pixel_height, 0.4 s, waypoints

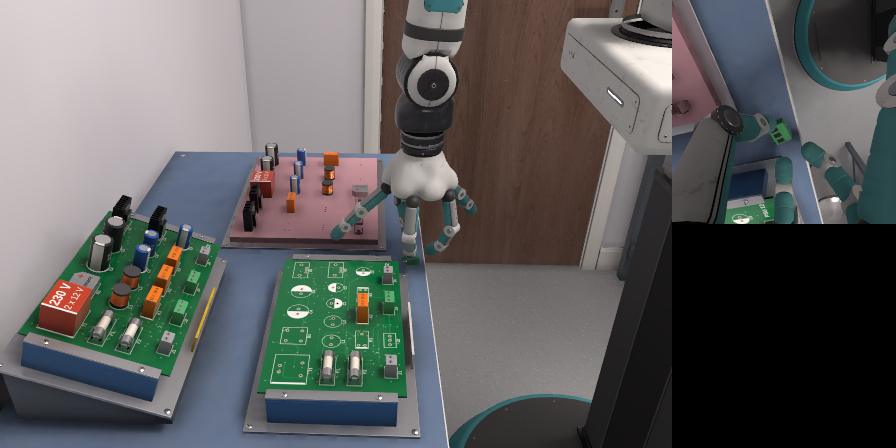R 114 493 785, 0 100 0, 32 0 -95, 36, tips 0 -26 147, 112 -37 129, 15 21 146, -15 21 146, -112 -36 129. Base. Camera 516, -1 51 86, 100 1 0

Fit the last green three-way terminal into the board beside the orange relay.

R417247008500479500501t500501500i500500500m500501500r500500500l500500500 B500500500
